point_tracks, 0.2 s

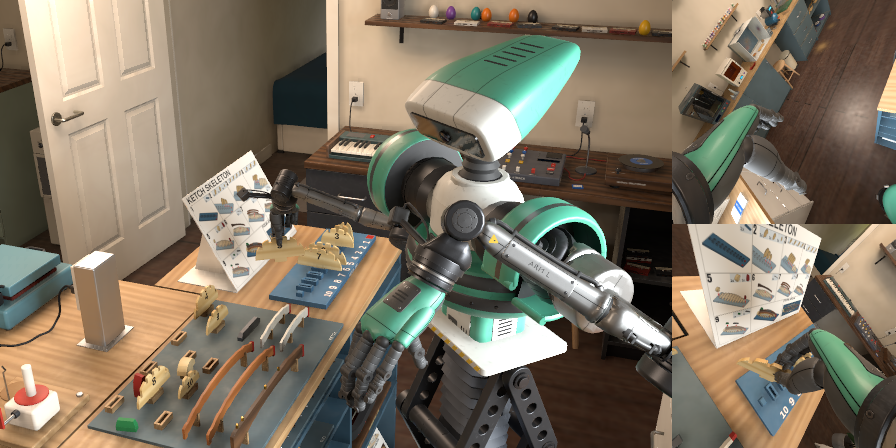R -152 41 2067, 0 91 42, -11 -41 90, 1, tips 14 38 124, 24 53 126, 6 55 125, -10 43 56, -22 42 51. L 63 194 990, 1 91 42, 82 -25 51, 96, tips 15 12 123, 21 -106 124, 4 -106 125, -12 -107 122, -28 -104 102. Base. Camera 1074, -1 -91 -42
0: (276.5, 197.0, 2.017)
1: (278.1, 240.3, 2.057)
2: (277.8, 236.8, 2.077)
3: (0.014, 0.038, 0.124)
4: (0.024, 0.053, 0.126)
5: (0.006, 0.055, 0.125)
6: (-0.010, 0.043, 0.056)
7: (-0.022, 0.042, 0.051)
10: (385.4, 293.0, 0.940)
11: (419.0, 359.6, 1.019)
12: (346.9, 391.1, 0.960)
13: (0.015, 0.012, 0.123)
14: (0.021, -0.106, 0.124)
15: (0.004, -0.106, 0.125)
16: (-0.012, -0.107, 0.122)
17: (-0.028, -0.104, 0.102)
base: (0.000, 0.000, 0.000)

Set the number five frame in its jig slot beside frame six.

0: (288.6, 189.6, 2.056)
1: (289.9, 232.2, 2.097)
2: (290.3, 229.0, 2.115)
3: (0.016, 0.051, 0.120)
4: (0.022, 0.046, 0.124)
5: (0.006, 0.050, 0.123)
7: (-0.021, 0.042, 0.051)
10: (385.5, 292.8, 0.939)
11: (419.0, 359.4, 1.019)
12: (347.0, 390.9, 0.960)
